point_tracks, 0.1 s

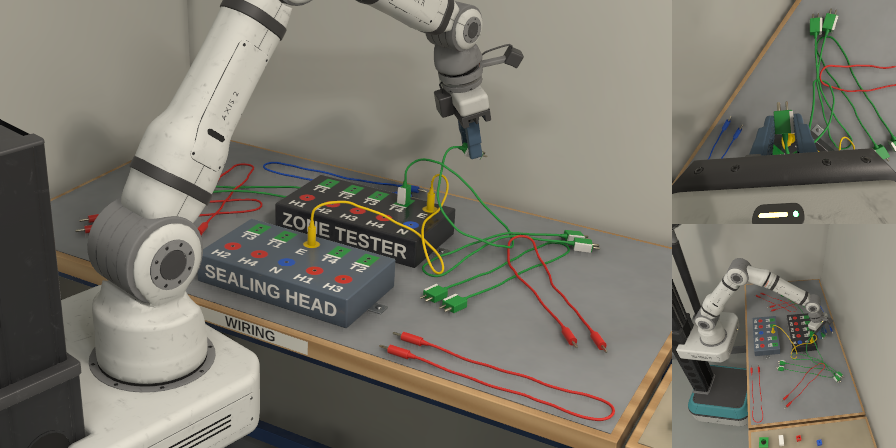R 223 -129 1754, 20 78 60, 23 55 -80, 24. Base. Camera 805, 2 -90 -43
0: (461.3, 82.2, 1.683)
1: (466.3, 138.2, 1.772)
2: (475.1, 151.3, 1.737)
base: (0.000, 0.000, 0.000)

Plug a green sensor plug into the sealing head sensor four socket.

0: (457.8, 80.5, 1.659)
1: (455.4, 142.3, 1.738)
2: (458.2, 148.8, 1.722)
